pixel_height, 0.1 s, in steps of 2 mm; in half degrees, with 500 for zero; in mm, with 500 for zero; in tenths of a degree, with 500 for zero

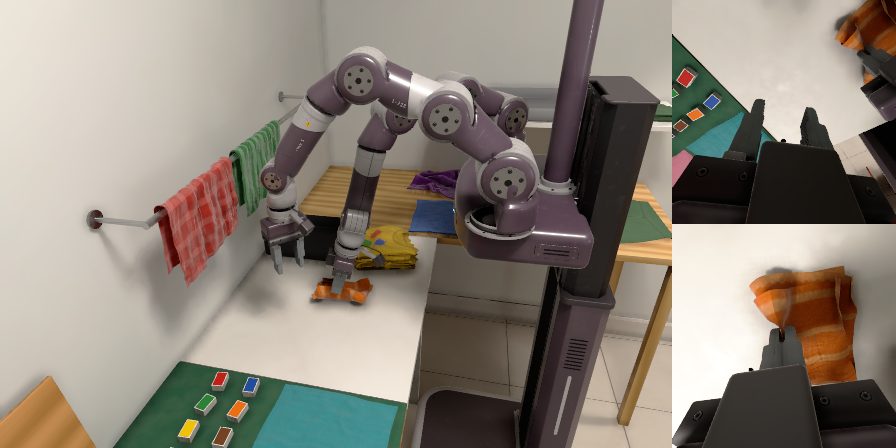R -34 758 1041, -25 97 8, 11 -5 99, 4. L -138 594 916, 1 100 0, 88 -1 48, 43. Base. Camera 1565, -2 48 88, 100 5 0

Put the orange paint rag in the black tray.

R336276416498500500502 L288263485 B500500500
